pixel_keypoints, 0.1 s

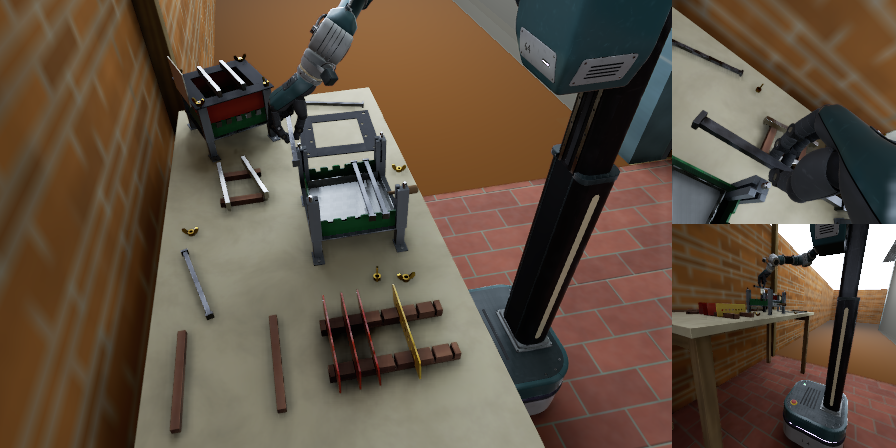R -102 -202 1080, 5 73 68, -99 14 -8, 5, tips 15 36 124, 24 56 125, 7 56 125, -10 43 56, -22 41 51. Base. Camera 1594, -4 -73 -68

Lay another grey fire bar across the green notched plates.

R468304485477376486469378487t503521492i498490496m499491495r500500500l501500501 B500500500
